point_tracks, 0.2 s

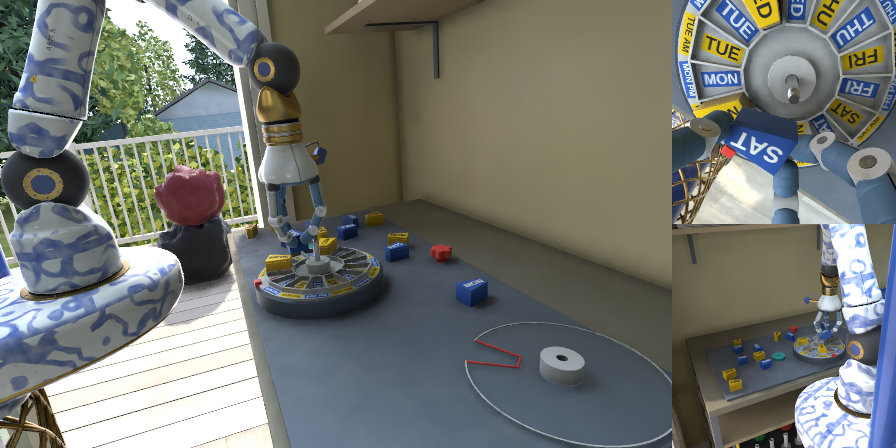R -64 19 638, 10 95 30, 47 22 -85, 31, tips 0 -46 147, 10 7 146, -10 8 147. Base. Camera 318, -10 -95 -29
0: (285.8, 160.9, 0.602)
1: (289.8, 230.8, 0.660)
2: (302.0, 238.7, 0.616)
3: (0.000, -0.046, 0.147)
4: (0.010, 0.007, 0.146)
5: (-0.010, 0.008, 0.147)
base: (0.000, 0.000, 0.000)

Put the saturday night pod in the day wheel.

0: (295.1, 169.2, 0.566)
1: (304.8, 243.1, 0.619)
2: (306.0, 251.1, 0.584)
3: (0.000, -0.035, 0.146)
4: (0.006, 0.002, 0.144)
5: (-0.007, 0.000, 0.144)
